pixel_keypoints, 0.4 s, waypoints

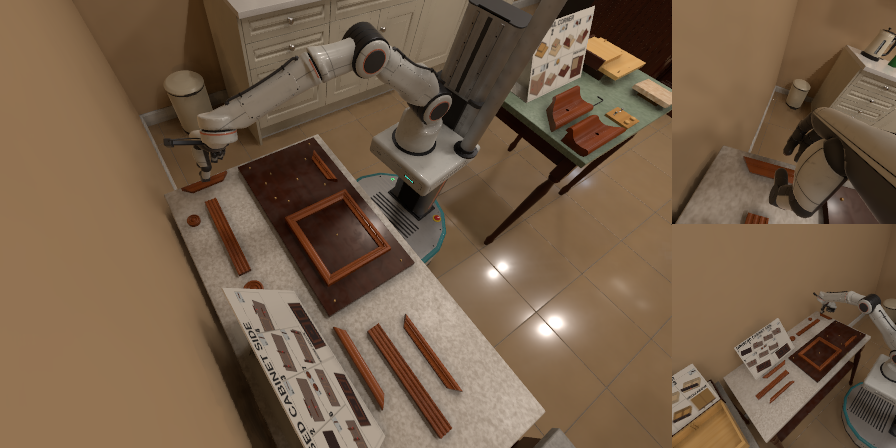R -436 -169 1009, -28 65 71, -40 -75 53, 14, tips 24 41 155, 25 91 156, 9 62 105, -14 57 94, -30 56 85. Base. Camera 873, 7 -51 -86

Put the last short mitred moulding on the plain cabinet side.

R355387521365437522362425526t500500500i500500500m500500500r500500500l501500500 B500500500
